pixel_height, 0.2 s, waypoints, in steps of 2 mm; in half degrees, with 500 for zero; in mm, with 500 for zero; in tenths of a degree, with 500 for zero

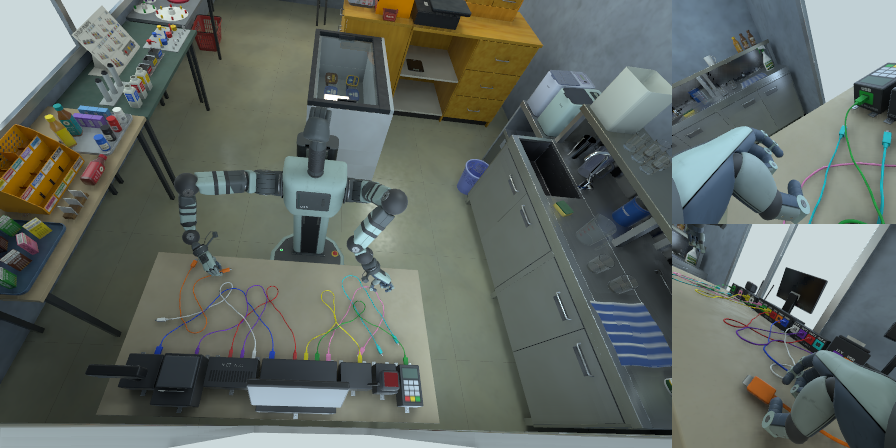R -364 1319 581, 49 86 -14, 34 -34 -88, 12, tips 14 23 90, 14 57 92, 5 36 62, -8 33 55. L 332 1202 471, -1 91 -42, -100 0 2, 22, tips 14 -16 90, 14 -63 91, 6 -36 62, -8 -34 56. Base. Camera 1336, 10 83 55, 99 -12 0

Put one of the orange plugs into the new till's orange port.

R221271006502501500499t500499500i500500500m500500500r500500500 L379291067500500501501t500500500i500500500m500500500r500500500 B500500500
